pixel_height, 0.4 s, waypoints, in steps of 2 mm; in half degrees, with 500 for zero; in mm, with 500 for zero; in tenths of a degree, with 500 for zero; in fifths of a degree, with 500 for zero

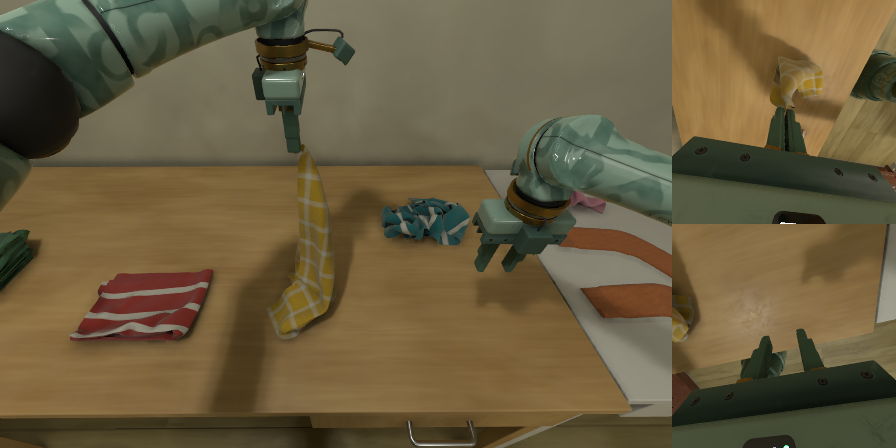R 262 388 297, 0 100 0, 100 0 -1, 35. L -71 251 443, 1 100 -1, 1 -1 -100, 2. Base. Head 0 45. Camera 1409, 0 71 71, 100 0 0

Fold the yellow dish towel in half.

R494262510 L295152564501500500501 B500500500 E500500
